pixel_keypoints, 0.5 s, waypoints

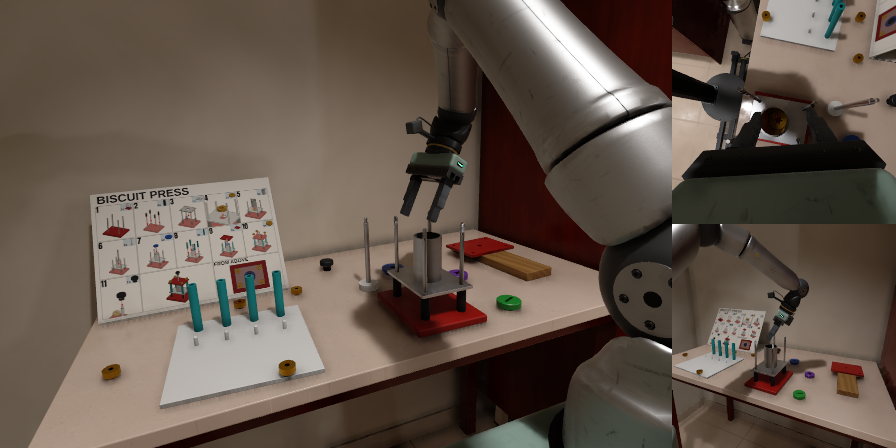R 167 -23 782, -35 93 -4, -55 -18 82, 64. Base. Camera 387, -6 -97 -24

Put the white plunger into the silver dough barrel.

R534380578552462630519460595 B500500500
